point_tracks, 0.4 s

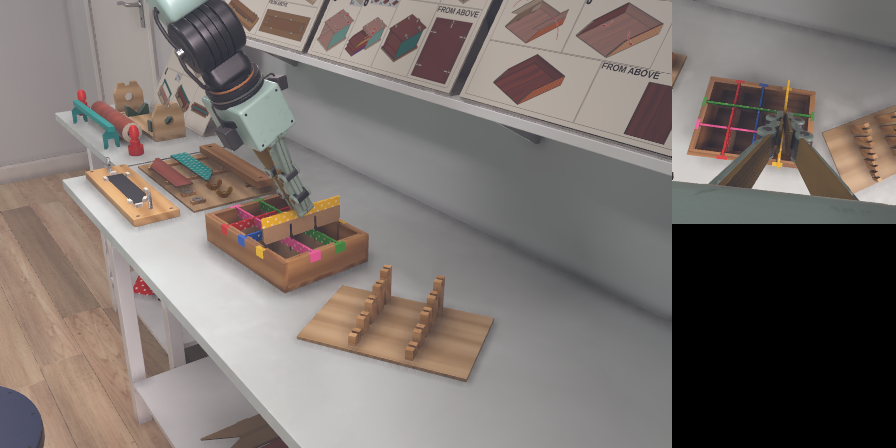R -65 -39 1207, 36 69 62, 63 32 -71, 3. Camera 584, -1 -91 -41
0: (269.3, 148.9, 1.132)
1: (294.2, 199.1, 1.215)
2: (301.8, 202.9, 1.199)

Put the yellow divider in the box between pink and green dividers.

0: (269.7, 157.0, 1.138)
1: (294.8, 206.6, 1.220)
2: (301.5, 210.0, 1.206)
